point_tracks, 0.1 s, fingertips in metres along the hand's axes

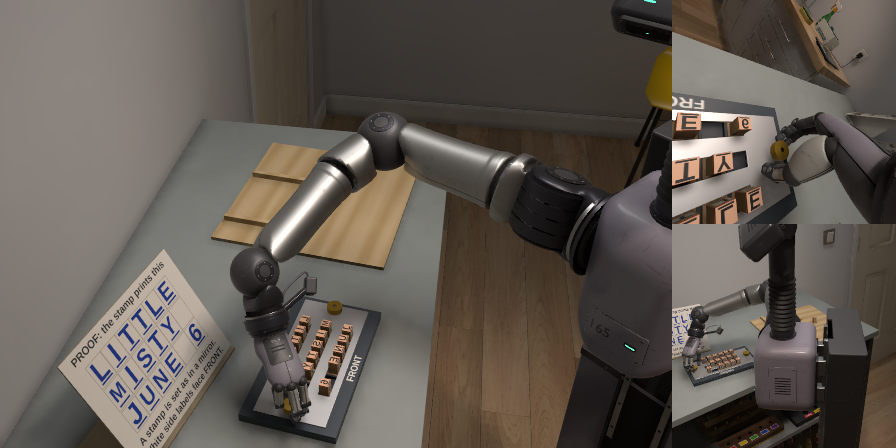R -65 258 1144, 0 79 61, 39 56 -73, 33, tips 13 17 105, 20 61 105, 6 63 106, -8 34 55. Base. Camera 935, 0 -80 -61
0: (287.5, 342.4, 1.071)
1: (284.3, 386.5, 1.163)
2: (296.9, 412.6, 1.125)
3 thumb: (0.013, 0.017, 0.105)
4 index: (0.020, 0.061, 0.105)
5 middle: (0.006, 0.063, 0.106)
6 ring: (-0.008, 0.034, 0.055)
base: (0.000, 0.000, 0.000)

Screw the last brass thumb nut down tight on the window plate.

0: (286.9, 342.0, 1.070)
1: (275.6, 392.6, 1.153)
2: (304.1, 407.0, 1.132)
4 index: (0.019, 0.061, 0.106)
5 middle: (0.006, 0.061, 0.105)
